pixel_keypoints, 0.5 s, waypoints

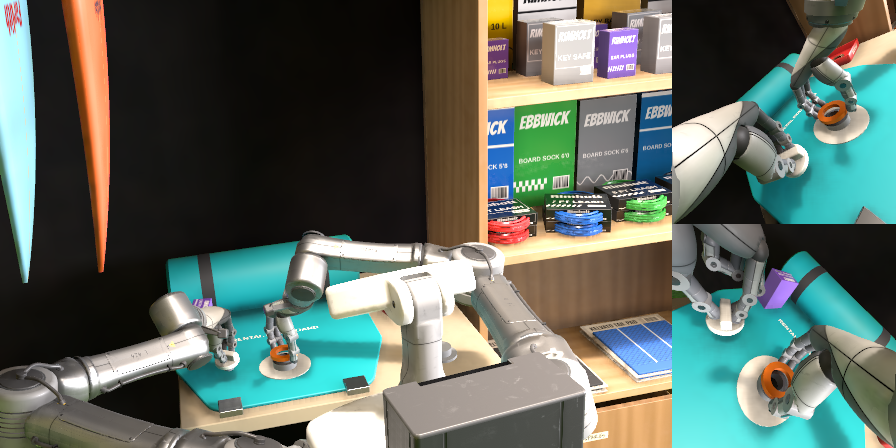R -113 274 1674, 7 93 35, -50 -27 82, 54, tips 13 14 134, 25 84 136, 7 84 136, -11 78 132. L -235 271 1629, 13 80 58, -21 60 -77, 9, tips 16 -36 134, 27 -60 136, 7 -63 136, -11 -47 60. Base. Camera 863, -7 -94 -34

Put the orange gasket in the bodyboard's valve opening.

R442620502455703504441685501t499503500i500499500m500499500r500500500 L376627500388694502390683498t498484494i497510497m500506498r500501500 B500500499
